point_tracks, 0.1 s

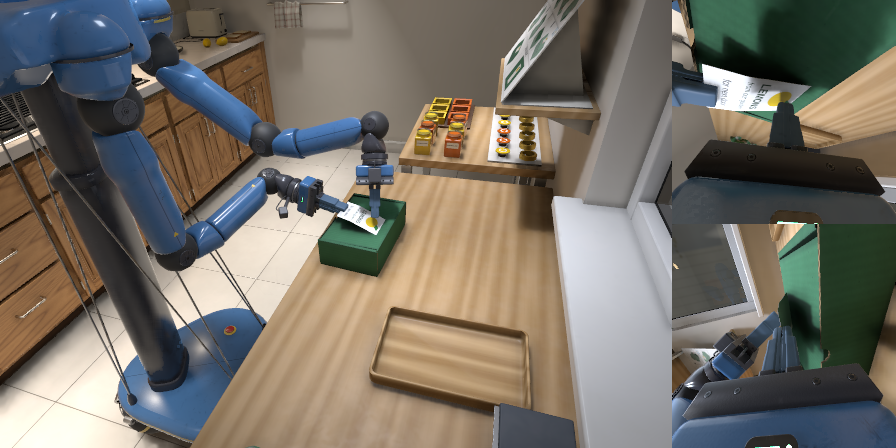R 17 -41 1150, 90 35 -24, -13 77 62, 0. L 101 -28 1121, 2 100 7, 100 -1 -8, 0. Base. Camera 728, -6 -83 -56
0: (301.5, 192.5, 1.179)
1: (341.9, 204.5, 1.144)
2: (340.8, 210.6, 1.156)
10: (373.6, 165.6, 1.112)
11: (377.8, 212.0, 1.120)
12: (370.1, 212.1, 1.121)
base: (0.000, 0.000, 0.000)

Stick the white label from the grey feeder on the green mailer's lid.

0: (301.3, 196.3, 1.186)
1: (341.3, 208.4, 1.151)
2: (340.3, 214.3, 1.163)
10: (373.7, 167.8, 1.115)
11: (377.9, 214.0, 1.123)
12: (370.2, 214.1, 1.125)
